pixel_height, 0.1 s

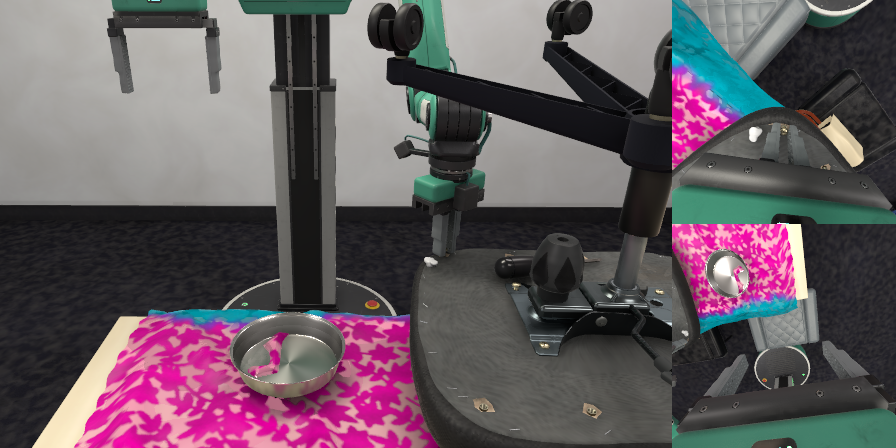R -227 118 740, 0 100 0, -100 0 1, 110. L 175 377 762, 0 100 -1, 82 0 57, 12. Camera 465, 0 41 91, 100 0 0

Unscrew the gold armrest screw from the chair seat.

R170083347500500500500 L443244090500447500496
